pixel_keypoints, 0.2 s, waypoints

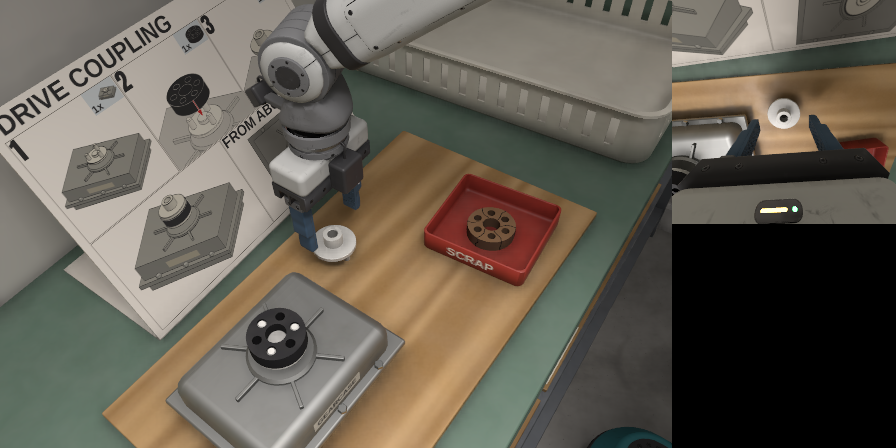R -7 -6 722, 9 67 74, 63 -62 48, 70. Camera 1442, -9 -67 -74

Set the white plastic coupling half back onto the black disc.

R483394522478529529510482510
